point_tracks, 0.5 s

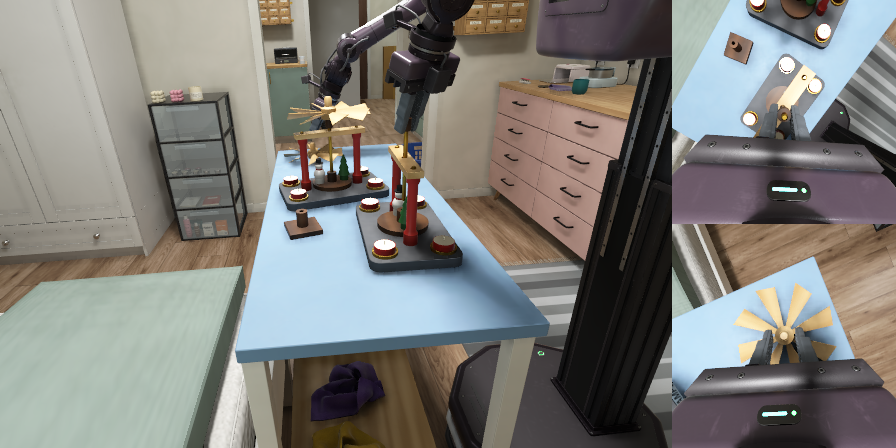R -77 -298 1281, -40 77 50, 24 -44 87, 32. L 124 -176 686, -15 73 67, 83 -28 49, 17. Base. Camera 1193, -4 -90 -44
0: (325.9, 98.5, 1.222)
1: (309.4, 134.3, 1.259)
2: (313.9, 130.5, 1.304)
10: (426.6, 53.6, 0.605)
11: (413.3, 121.4, 0.695)
12: (397.8, 124.6, 0.677)
base: (0.000, 0.000, 0.000)

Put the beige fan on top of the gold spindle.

0: (326.0, 98.5, 1.221)
1: (309.5, 134.3, 1.259)
2: (314.0, 130.6, 1.303)
10: (426.5, 63.4, 0.611)
11: (411.5, 129.6, 0.699)
12: (399.3, 132.3, 0.685)
